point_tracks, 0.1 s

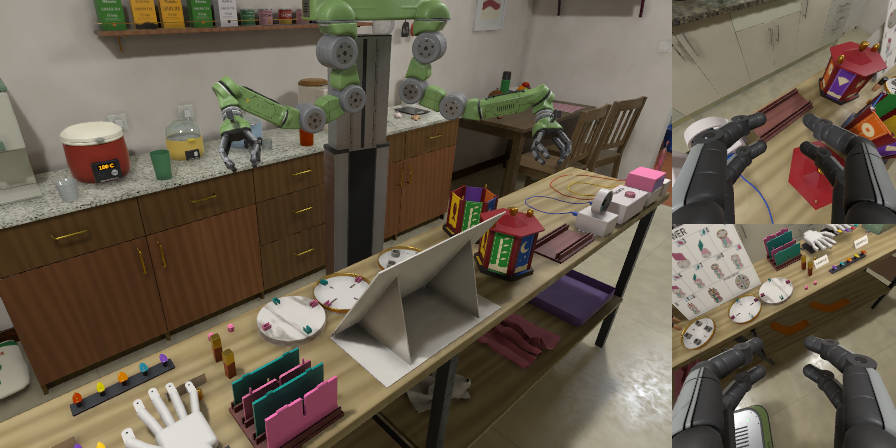R -277 -181 1274, 26 93 -26, -97 23 -12, 45, tips 18 -30 147, 18 30 147, -18 30 147, -18 -30 147. L 735 -223 1444, -1 92 -39, -100 0 1, 40, tips 18 28 147, 18 -28 147, -18 -28 147, -18 28 147. Base. Camera 709, 0 -89 -46
0: (234.3, 127.2, 1.305)
1: (252.9, 160.0, 1.278)
2: (231.4, 164.7, 1.270)
3: (0.018, -0.030, 0.147)
4: (0.018, 0.030, 0.147)
5: (-0.018, 0.030, 0.147)
6: (-0.018, -0.030, 0.147)
10: (545.7, 127.4, 1.490)
11: (543.4, 157.1, 1.444)
12: (561.2, 157.1, 1.444)
13: (0.018, 0.028, 0.147)
14: (0.018, -0.028, 0.147)
15: (-0.018, -0.028, 0.147)
16: (-0.018, 0.028, 0.147)
base: (0.000, 0.000, 0.000)

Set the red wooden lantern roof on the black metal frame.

0: (234.2, 127.4, 1.305)
1: (252.9, 160.1, 1.278)
2: (231.2, 164.8, 1.270)
3: (0.018, -0.031, 0.147)
4: (0.018, 0.031, 0.147)
5: (-0.018, 0.031, 0.147)
6: (-0.018, -0.031, 0.147)
10: (545.8, 127.5, 1.490)
11: (543.3, 157.2, 1.444)
12: (561.3, 157.2, 1.443)
16: (-0.018, 0.028, 0.146)
base: (0.005, -0.053, 0.064)
